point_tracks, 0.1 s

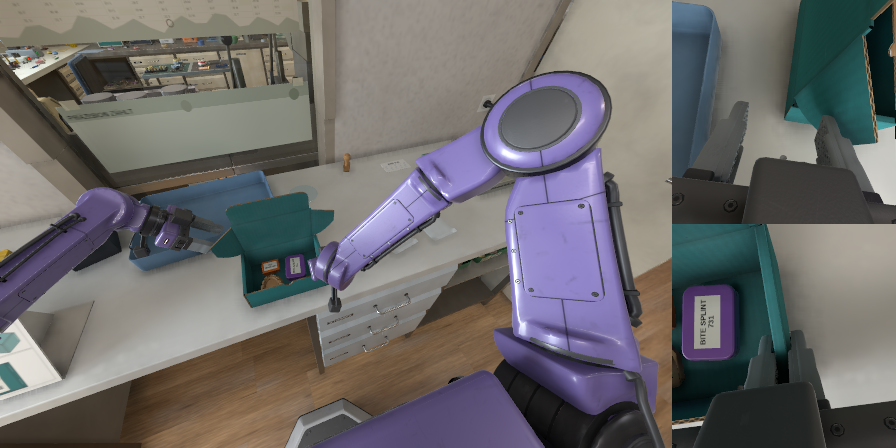R -33 114 641, -18 17 97, 95 -23 21, 13. L -309 39 596, 67 32 67, 32 69 -65, 60. Base. Camera 597, 0 -69 -73
0: (330.2, 264.0, 0.524)
1: (317.6, 265.3, 0.637)
2: (329.0, 262.2, 0.644)
10: (162.2, 223.1, 0.516)
11: (216.1, 249.7, 0.570)
12: (216.7, 227.1, 0.623)
base: (0.000, 0.000, 0.000)

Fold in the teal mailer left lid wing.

0: (330.1, 264.5, 0.526)
1: (320.1, 265.4, 0.640)
2: (327.0, 263.5, 0.644)
10: (177.8, 225.1, 0.512)
11: (230.6, 251.7, 0.566)
12: (229.9, 228.8, 0.619)
